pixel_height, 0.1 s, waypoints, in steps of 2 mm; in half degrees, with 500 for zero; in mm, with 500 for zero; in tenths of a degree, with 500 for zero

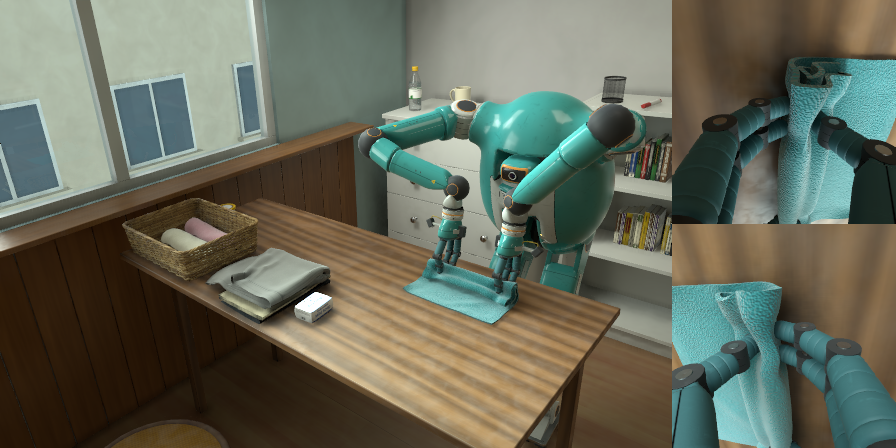R 274 767 1401, -13 98 -14, 68 19 71, 9, tips 0 -27 144, 12 -2 145, -12 0 145. L 407 765 1275, -13 98 -13, -67 -18 -72, 12, tips 0 27 145, 12 -1 145, -12 -3 146. Base. Camera 1557, -2 40 92, 100 6 0

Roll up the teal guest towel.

R449261396508499493492t500507498i500495498m500496498 L508280397508499492488t500491498i500504498m500507496 B500500500
